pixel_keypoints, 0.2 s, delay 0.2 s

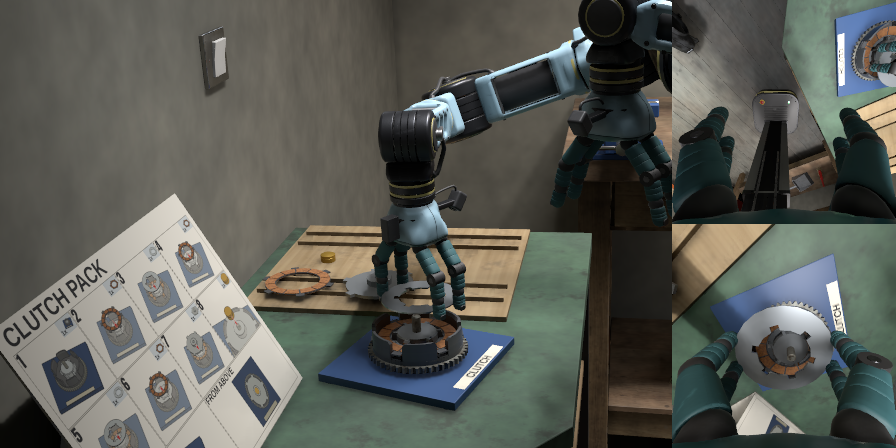R 114 94 1337, 10 94 33, 62 20 -76, 94, tips 19 -55 132, 19 55 132, -19 56 132, -19 -56 132. L 329 -27 1163, 8 94 32, -71 -17 68, 112, tips 19 66 131, 19 -66 131, -19 -66 131, -19 66 131. Base. Camera 628, -8 -94 -33

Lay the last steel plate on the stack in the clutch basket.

R572486487552599481605626492t500507501i500486502m500488501r500514502 L777316501727451501828478501 B500500500
